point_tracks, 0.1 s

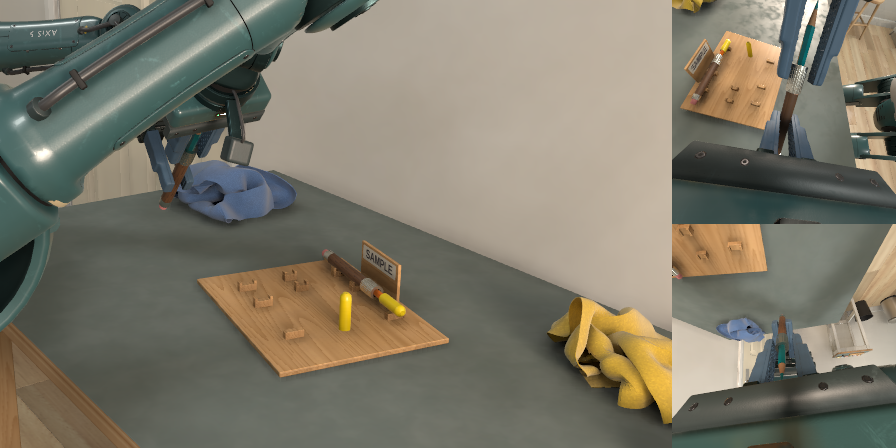R -166 -85 1027, -38 45 81, -82 24 -52, 24. L -188 -54 1082, 33 88 -34, -86 14 -48, 13. Base. Camera 1226, 3 -94 -33
0: (217.1, 85.8, 0.930)
1: (204.6, 143.3, 1.038)
2: (169.0, 151.0, 1.015)
10: (148.4, 92.9, 1.122)
11: (161.9, 179.2, 1.074)
12: (188.3, 176.0, 1.089)
base: (0.000, 0.000, 0.000)

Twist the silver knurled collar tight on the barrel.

0: (216.9, 87.1, 0.929)
1: (198.3, 136.7, 1.039)
2: (175.3, 160.2, 1.013)
10: (148.6, 93.0, 1.122)
11: (167.3, 178.6, 1.077)
12: (183.3, 176.7, 1.086)
